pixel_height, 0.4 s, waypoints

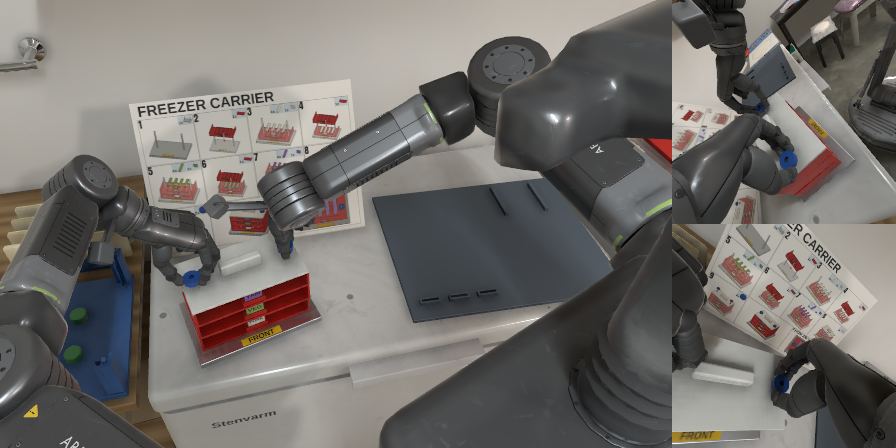R -86 643 620, -1 100 0, -12 0 99, 19, tips 15 28 125, 25 62 126, 6 63 125, -10 43 56, -22 42 51. L -228 642 550, 1 100 1, -96 1 -29, 19, tips 15 -27 124, 25 -61 126, 7 -62 126, -10 -43 56, -22 -41 51. Base. Camera 782, 0 69 72, 100 0 0

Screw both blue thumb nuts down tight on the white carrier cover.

R284243140501448499504t500498500i500503500m500503500r500500500l501499501 L189276141499449500505t500503500i500497500m500497500r500500500l500500500 B500500500
